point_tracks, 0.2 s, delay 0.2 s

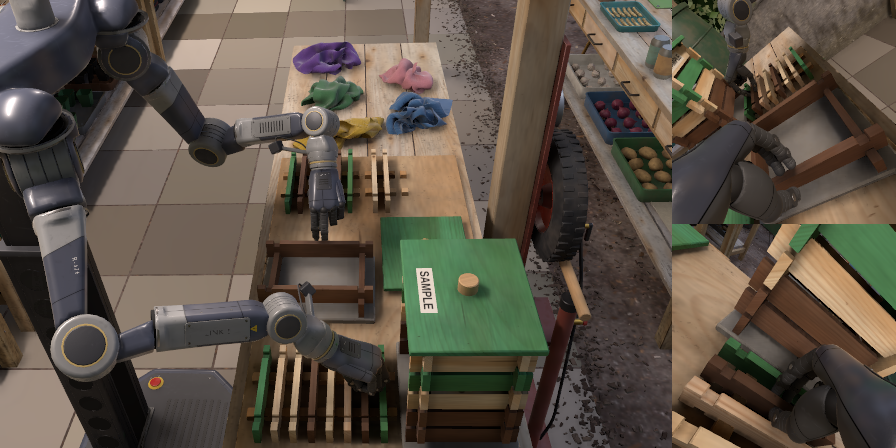R 53 294 1173, 12 77 62, 99 -8 -9, 10, tips 15 34 124, 24 58 126, 6 58 126, -10 40 66, -22 39 60. L -35 14 1426, 3 81 59, -6 -59 81, 19, tips 15 -29 125, 24 -63 126, 6 -64 125, -10 -42 58, -22 -41 53. Base. Camera 1025, -3 -77 -63
0: (357.0, 340.2, 1.098)
1: (355.7, 383.9, 1.174)
2: (371.9, 382.9, 1.171)
3: (0.015, 0.034, 0.124)
4: (0.024, 0.058, 0.126)
5: (0.006, 0.058, 0.126)
6: (-0.010, 0.040, 0.066)
7: (-0.022, 0.039, 0.060)
10: (316.7, 183.9, 1.355)
11: (319.0, 224.0, 1.442)
12: (319.7, 234.5, 1.410)
13: (0.015, -0.029, 0.125)
14: (0.024, -0.063, 0.126)
15: (0.006, -0.064, 0.125)
16: (-0.010, -0.042, 0.058)
17: (-0.022, -0.041, 0.053)
base: (0.000, 0.000, 0.000)

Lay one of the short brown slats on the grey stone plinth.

0: (356.6, 332.5, 1.089)
1: (357.6, 376.9, 1.164)
2: (368.6, 376.3, 1.163)
3: (0.016, 0.043, 0.122)
4: (0.023, 0.054, 0.124)
5: (0.006, 0.054, 0.123)
6: (-0.010, 0.040, 0.063)
7: (-0.021, 0.039, 0.057)
10: (319.3, 168.5, 1.400)
11: (320.2, 209.3, 1.484)
12: (325.1, 217.2, 1.458)
13: (0.015, -0.032, 0.124)
14: (0.024, -0.062, 0.125)
15: (0.006, -0.061, 0.125)
16: (-0.010, -0.041, 0.064)
17: (-0.022, -0.040, 0.058)
